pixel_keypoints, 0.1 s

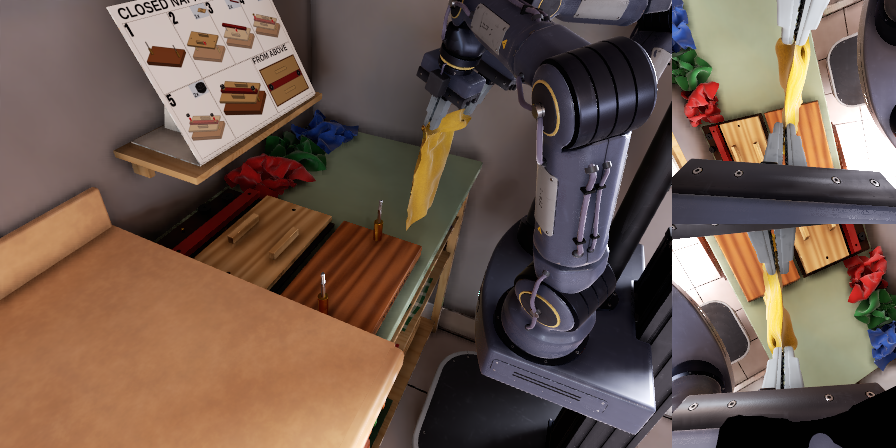R 271 -240 918, -38 71 59, -62 -67 40, 2. L 186 -198 860, -16 62 77, 62 67 -41, 3. Base. Camera 680, 1 -79 -61

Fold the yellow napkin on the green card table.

R664249473632336476626329472 L623273459602361466595353462 B500500500
